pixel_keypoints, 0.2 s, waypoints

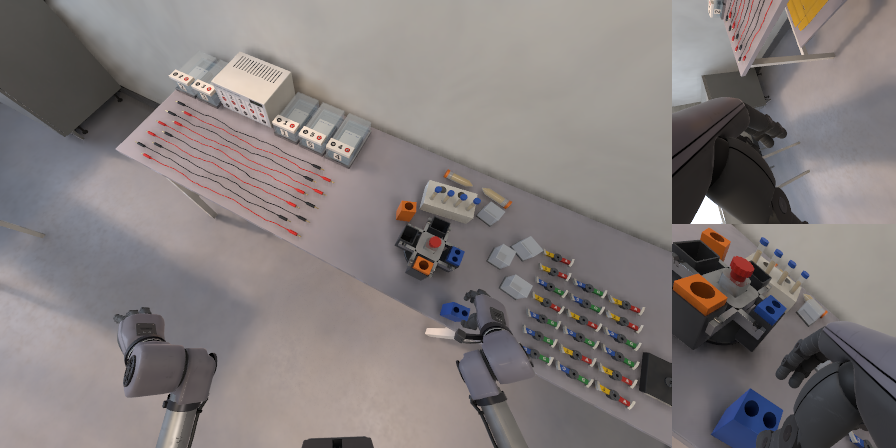R 372 245 741, 0 36 93, 40 -86 33, 53, tips 15 13 124, 24 81 126, 5 81 125, -11 40 66, -27 37 59. L -449 276 595, -68 57 46, 24 77 -59, 96, tips 15 12 123, 26 -105 124, 5 -106 125, -16 -106 122, -40 -102 103. Base. Camera 916, 0 -36 -93

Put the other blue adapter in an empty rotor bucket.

R651624513t500500500i500500500m500500500r500500500l500500500 L322648499298721500308641500 B500500500
